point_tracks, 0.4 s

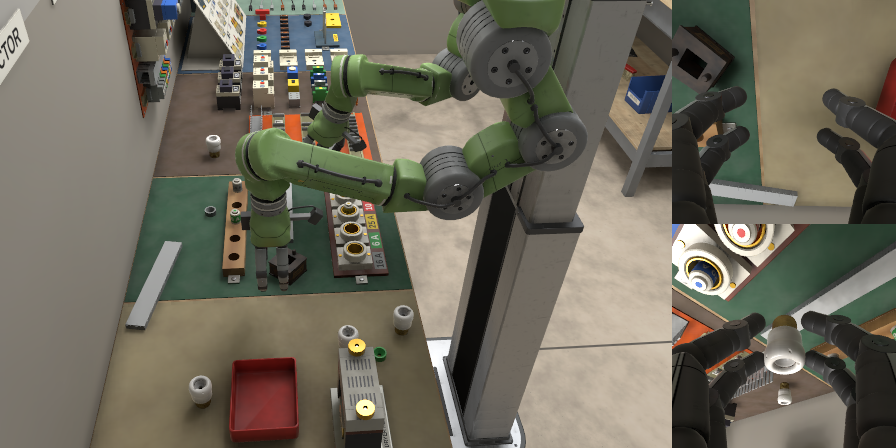R -46 -139 1421, -30 59 75, -58 51 -63, 27, tips 18 -22 147, 18 22 147, -18 24 147, -18 -24 147. L -115 83 1164, -2 76 65, 8 65 -76, 59, tips 19 38 147, 18 -37 147, -18 -38 147, -18 38 146. Base. Camera 927, 2 -77 -64
0: (330.2, 123.0, 1.331)
1: (320.7, 156.2, 1.436)
2: (308.0, 165.8, 1.406)
3: (0.018, -0.022, 0.147)
4: (0.018, 0.022, 0.147)
5: (-0.018, 0.024, 0.147)
6: (-0.018, -0.024, 0.147)
10: (269.0, 218.4, 1.086)
11: (272.5, 284.0, 1.134)
12: (272.3, 253.7, 1.194)
13: (0.019, 0.038, 0.147)
14: (0.018, -0.037, 0.147)
15: (-0.018, -0.038, 0.147)
16: (-0.018, 0.038, 0.146)
base: (0.000, 0.000, 0.000)

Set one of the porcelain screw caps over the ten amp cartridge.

0: (366.7, 130.8, 1.313)
1: (356.2, 163.4, 1.419)
2: (342.6, 172.7, 1.391)
5: (-0.018, 0.013, 0.144)
6: (-0.018, -0.013, 0.144)
10: (265.9, 221.1, 1.080)
11: (269.1, 287.5, 1.127)
12: (269.1, 256.7, 1.188)
14: (0.018, -0.038, 0.147)
